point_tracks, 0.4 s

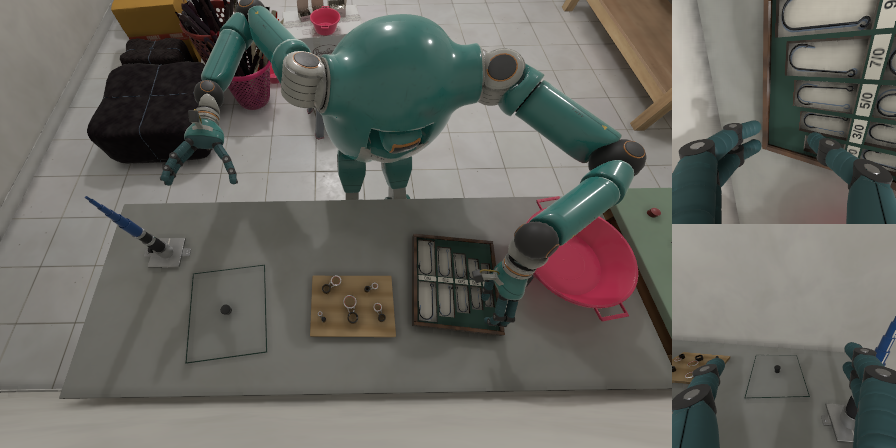R -317 -108 702, 4 95 -30, -99 0 -12, 126, tips 0 -75 146, 12 74 147, -12 74 147. L 378 206 738, -4 74 67, 10 -66 74, 50, tips 0 35 146, 12 -33 146, -12 -33 147. Base. Camera 1567, -1 -44 -90
0: (204.2, 132.6, 0.738)
1: (231.8, 177.2, 0.711)
2: (166.4, 176.3, 0.693)
3: (0.000, -0.075, 0.146)
4: (0.012, 0.074, 0.147)
5: (-0.012, 0.074, 0.147)
10: (509.6, 276.1, 0.658)
11: (484.9, 294.6, 0.764)
12: (493.0, 319.4, 0.712)
13: (0.000, 0.035, 0.146)
14: (0.012, -0.033, 0.146)
15: (-0.012, -0.033, 0.147)
base: (0.000, 0.000, 0.000)

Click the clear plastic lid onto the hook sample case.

10: (509.2, 272.7, 0.636)
11: (482.8, 293.9, 0.739)
12: (494.2, 316.9, 0.692)
13: (0.000, 0.031, 0.145)
14: (0.012, -0.031, 0.146)
15: (-0.012, -0.030, 0.147)
